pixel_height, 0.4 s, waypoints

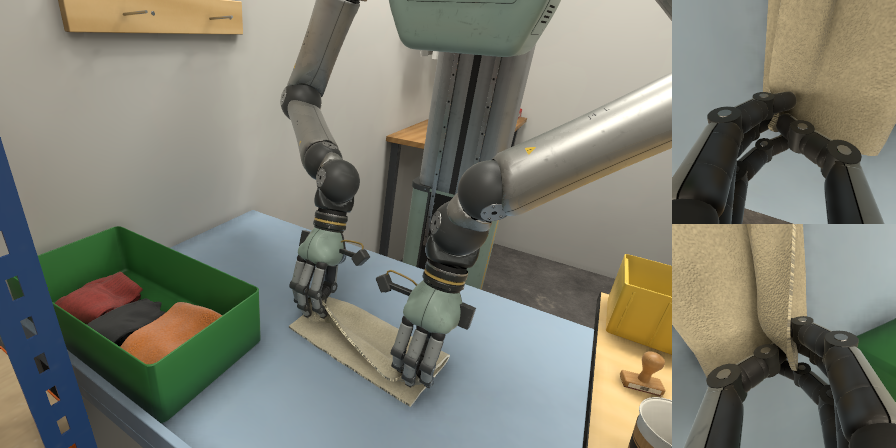R -17 468 605, -15 93 -35, -62 -36 -70, 0, tips 0 -1 142, 23 -2 143, 0 14 148, -23 -3 143. L 146 470 461, -16 97 -20, 56 26 79, 0, tips 0 2 142, 23 1 143, 0 -13 149, -23 2 144. Base. Camera 506, 2 44 90, 100 -5 0

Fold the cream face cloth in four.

R312307037501501499500t500509495i500500501m500488496r500501500 L414371036500500500501t500491495i500500500m500516494r500500500 B500500500
